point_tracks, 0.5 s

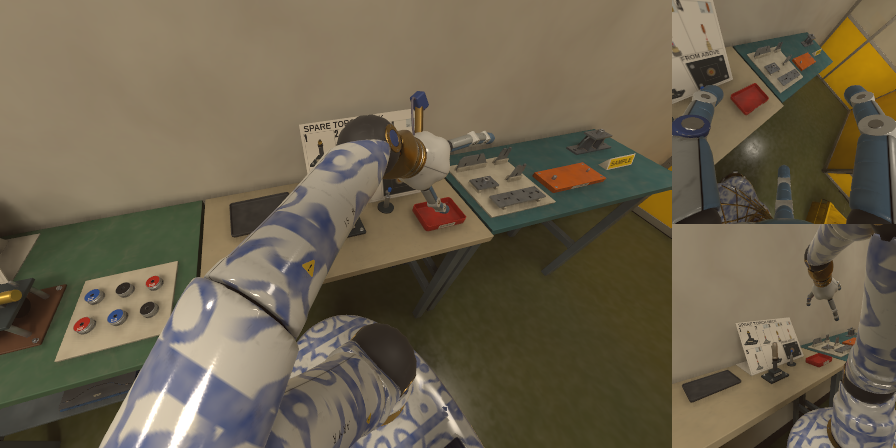R 206 -109 485, 67 -8 74, 65 55 -53, 142, tips 0 -81 147, 70 40 147, -70 40 147. Base. Camera 677, 0 -65 -76
0: (415.8, 159.1, 0.397)
1: (409.2, 148.6, 0.528)
2: (484.5, 185.4, 0.442)
3: (0.000, -0.081, 0.147)
4: (0.070, 0.040, 0.147)
5: (-0.070, 0.040, 0.147)
base: (0.000, 0.000, 0.000)

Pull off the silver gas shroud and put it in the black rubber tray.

0: (385.6, 142.3, 0.458)
1: (379.1, 160.5, 0.593)
2: (431.5, 175.7, 0.526)
3: (0.000, -0.064, 0.147)
4: (0.051, 0.030, 0.147)
5: (-0.051, 0.029, 0.147)
